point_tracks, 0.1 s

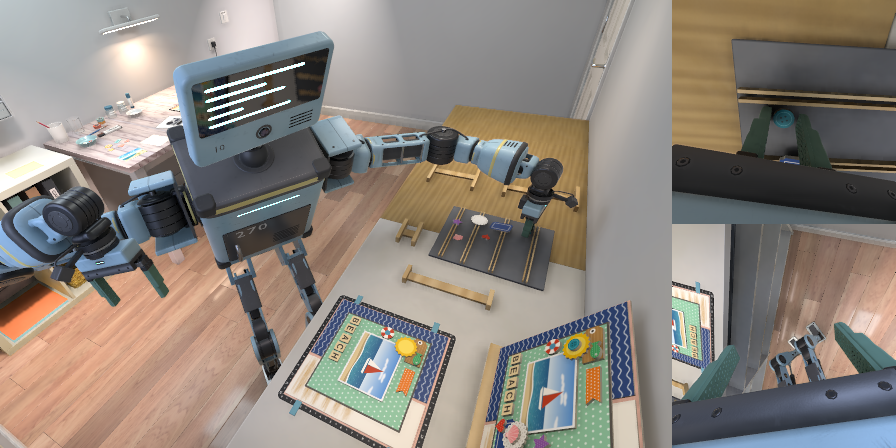R -413 148 772, 28 82 50, -96 20 21, 110. L 606 19 1172, 7 77 63, -63 53 -57, 29. Base. Camera 819, -7 -77 -63
0: (102.6, 248.6, 0.712)
1: (163.5, 289.0, 0.758)
2: (110.6, 298.8, 0.785)
10: (537.3, 198.2, 1.096)
11: (524.3, 233.3, 1.158)
12: (529.6, 225.0, 1.186)
base: (0.000, 0.000, 0.000)

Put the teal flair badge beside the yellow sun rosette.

0: (102.5, 248.7, 0.712)
1: (163.5, 289.1, 0.758)
2: (110.5, 298.9, 0.785)
10: (537.3, 198.3, 1.096)
11: (525.0, 232.3, 1.162)
12: (528.9, 226.1, 1.183)
